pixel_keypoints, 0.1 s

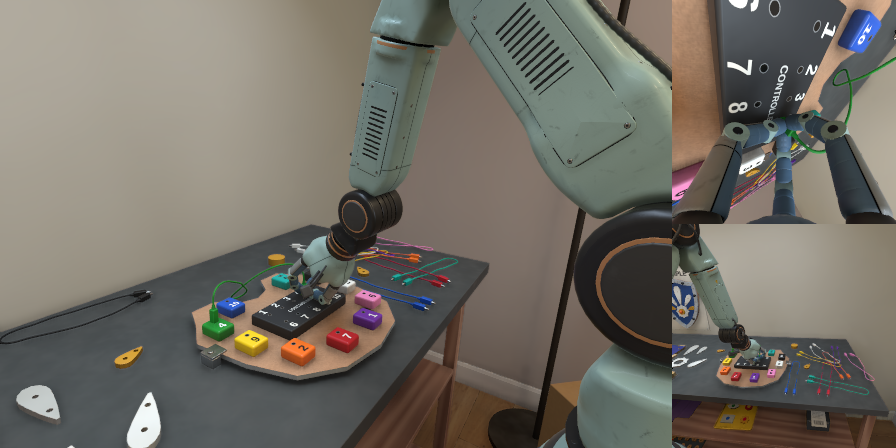R -57 127 759, -43 59 68, -46 -80 39, 2, tips 0 -5 143, 10 4 144, -10 5 144. Base. Camera 1143, 3 -96 -27

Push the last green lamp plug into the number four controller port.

R496553505475614500466588508t500517487i471485477m528484478 B500500500
